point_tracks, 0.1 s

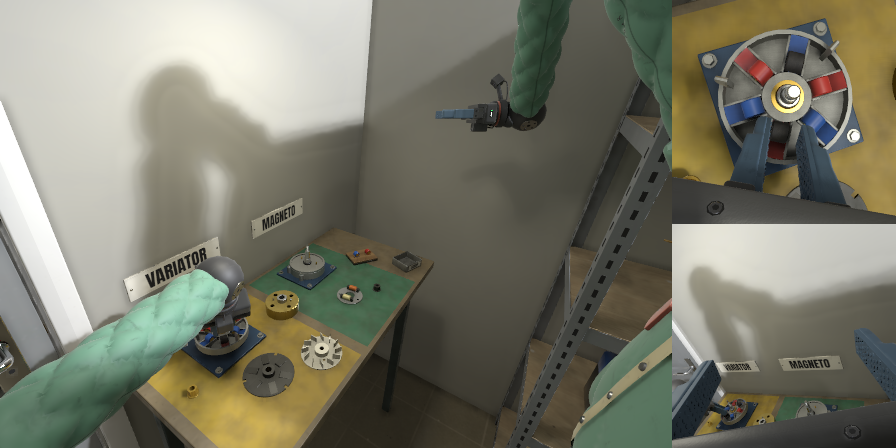R 289 -296 860, -99 -4 15, 16 -30 94, 110. L -258 237 727, -22 65 73, 89 -17 42, 22. Base. Camera 624, 4 -90 -44
0: (489.4, 112.8, 0.842)
1: (446.3, 113.0, 0.799)
2: (438.7, 113.9, 0.921)
10: (219.6, 302.3, 0.640)
11: (231.4, 324.3, 0.736)
12: (212.1, 329.9, 0.718)
base: (0.000, 0.000, 0.000)

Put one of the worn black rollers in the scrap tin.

0: (489.4, 112.9, 0.842)
1: (446.3, 113.0, 0.799)
2: (438.6, 113.9, 0.921)
10: (220.2, 308.3, 0.646)
11: (231.8, 329.3, 0.742)
12: (212.6, 335.0, 0.724)
